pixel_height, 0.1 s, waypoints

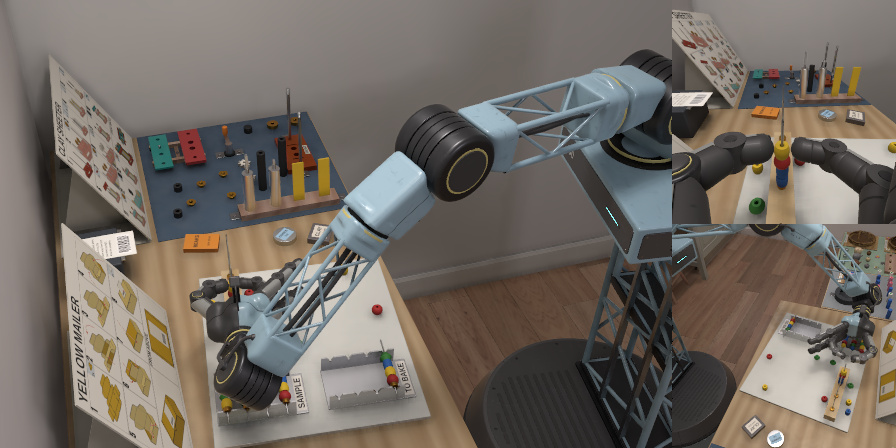R -187 1087 1156, -18 17 97, 98 3 18, 15, tips 0 -22 158, 30 121 161, 0 17 159, -30 122 160. Camera 1228, 0 63 77, 100 0 0

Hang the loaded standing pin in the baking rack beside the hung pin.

R232280142516499501501t500501500i500503497m500502501r500504496
